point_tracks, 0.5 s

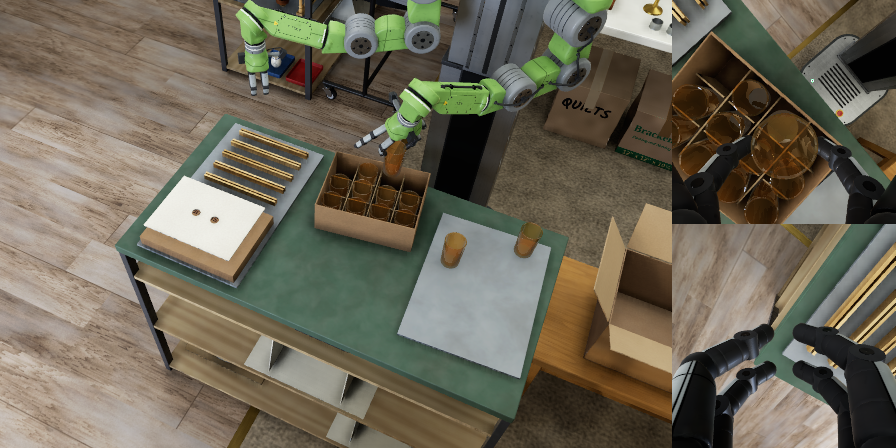R -239 -420 1992, -3 61 79, 20 78 -59, 15, tips 19 -15 146, 18 15 147, -18 15 146, -18 -15 147. L 158 -221 1770, -17 32 93, 92 -30 27, 126, tips 18 98 131, 18 -104 128, -18 -33 148, -18 34 148. Base. Camera 1482, 3 -61 -79
0: (255.2, 55.3, 1.896)
1: (257.0, 83.3, 2.002)
2: (258.4, 90.7, 1.981)
3: (0.019, -0.015, 0.146)
4: (0.018, 0.015, 0.147)
5: (-0.018, 0.015, 0.146)
6: (-0.018, -0.015, 0.147)
10: (404.0, 122.3, 1.658)
11: (415.9, 135.6, 1.790)
12: (368.3, 149.6, 1.751)
13: (0.018, 0.098, 0.131)
14: (0.018, -0.104, 0.128)
15: (-0.018, -0.033, 0.148)
16: (-0.018, 0.034, 0.148)
base: (0.000, 0.000, 0.000)

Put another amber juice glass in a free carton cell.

0: (255.0, 55.4, 1.897)
1: (256.9, 83.3, 2.002)
2: (258.3, 90.7, 1.982)
4: (0.018, 0.016, 0.147)
5: (-0.018, 0.016, 0.146)
10: (401.5, 135.4, 1.695)
11: (413.4, 148.0, 1.826)
12: (366.6, 161.5, 1.787)
13: (0.018, 0.098, 0.130)
15: (-0.018, -0.017, 0.145)
16: (-0.018, 0.019, 0.146)
